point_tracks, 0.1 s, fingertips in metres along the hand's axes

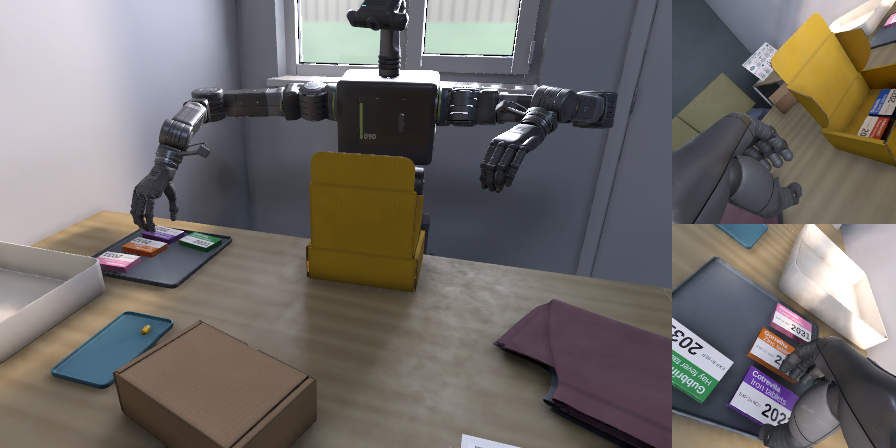R -437 -6 1202, 0 92 40, -44 36 -82, 62, tips 15 8 125, 21 85 126, 4 85 126, -12 85 122, -28 87 109. L 325 -81 987, -26 95 17, 72 7 69, 26, tips 15 -27 124, 21 -67 125, 4 -68 125, -12 -68 122, -28 -70 109. Base. Camera 1321, 0 -92 -40
0: (153.6, 174.8, 1.154)
1: (172.7, 214.8, 1.236)
2: (148.6, 226.5, 1.168)
3 thumb: (0.015, 0.008, 0.125)
4 index: (0.021, 0.085, 0.126)
5 middle: (0.004, 0.085, 0.126)
6 ring: (-0.012, 0.085, 0.122)
7 little: (-0.028, 0.087, 0.109)
10: (511.3, 126.2, 0.966)
11: (498.1, 185.0, 1.002)
12: (487.1, 182.1, 0.971)
13 thumb: (0.015, -0.027, 0.124)
14 index: (0.021, -0.067, 0.125)
15 middle: (0.004, -0.068, 0.125)
16 ring: (-0.012, -0.068, 0.122)
17 little: (-0.028, -0.070, 0.109)
base: (0.000, 0.000, 0.000)

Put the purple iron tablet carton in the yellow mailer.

0: (154.1, 180.5, 1.158)
1: (172.4, 220.4, 1.238)
2: (149.8, 231.6, 1.174)
3 thumb: (0.015, 0.012, 0.125)
4 index: (0.021, 0.083, 0.126)
5 middle: (0.004, 0.083, 0.126)
6 ring: (-0.012, 0.084, 0.122)
7 little: (-0.028, 0.086, 0.109)
10: (511.3, 126.2, 0.966)
11: (498.2, 185.0, 1.003)
12: (487.0, 182.1, 0.971)
14 index: (0.021, -0.067, 0.126)
15 middle: (0.004, -0.067, 0.125)
17 little: (-0.028, -0.069, 0.109)
